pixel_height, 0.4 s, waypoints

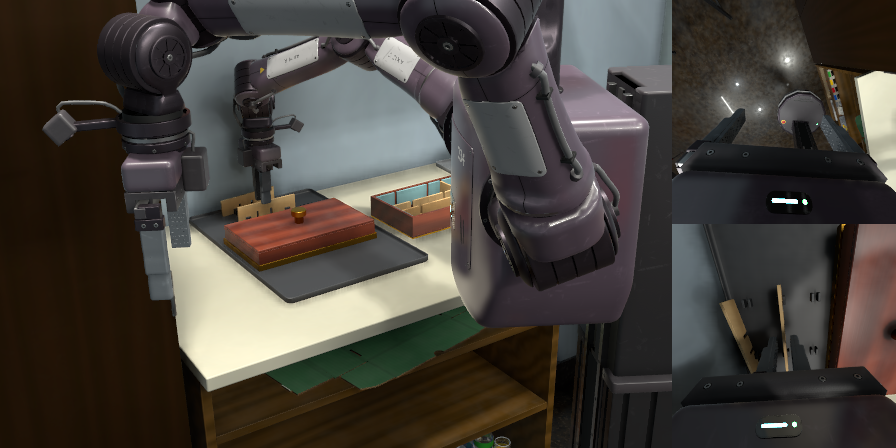R -180 629 1672, 0 100 -1, 52 0 -85, 18. L -179 351 761, 0 100 0, -2 0 100, 110. Base. Camera 682, -1 39 92, 100 4 0

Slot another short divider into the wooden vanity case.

R262201039500500500492 L170259330500500500500 B500500500
